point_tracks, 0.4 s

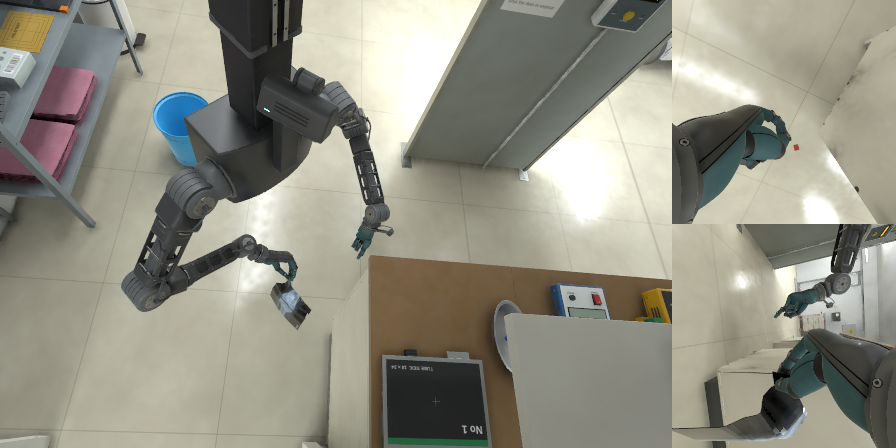R -177 194 1502, 29 85 44, 88 -42 23, 0, tips 15 42 124, 21 53 125, 4 51 125, -13 48 122. L 77 134 1620, -52 85 4, -10 -1 -100, 0, tips 33 -78 94, 28 -110 121, 6 -40 64, -10 -37 59. Base. Camera 1910, 15 -41 -90
0: (276.7, 248.4, 1.449)
1: (285.5, 275.7, 1.500)
2: (290.3, 273.4, 1.505)
3: (0.015, 0.042, 0.124)
4: (0.021, 0.053, 0.125)
5: (0.004, 0.051, 0.125)
6: (-0.013, 0.048, 0.122)
10: (369.6, 230.8, 1.615)
11: (353.9, 256.1, 1.610)
12: (354.1, 255.7, 1.630)
13: (0.033, -0.078, 0.094)
14: (0.028, -0.110, 0.121)
15: (0.006, -0.040, 0.064)
16: (-0.010, -0.037, 0.059)
base: (0.000, 0.000, 0.000)

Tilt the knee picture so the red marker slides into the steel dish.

0: (276.7, 248.8, 1.453)
1: (285.6, 276.0, 1.504)
2: (290.3, 273.7, 1.508)
3: (0.016, 0.060, 0.116)
4: (0.020, 0.041, 0.120)
5: (0.004, 0.045, 0.123)
6: (-0.012, 0.045, 0.121)
10: (369.4, 231.3, 1.619)
11: (353.8, 256.5, 1.614)
12: (354.0, 256.1, 1.634)
13: (0.032, -0.079, 0.095)
14: (0.029, -0.110, 0.121)
15: (0.005, -0.039, 0.064)
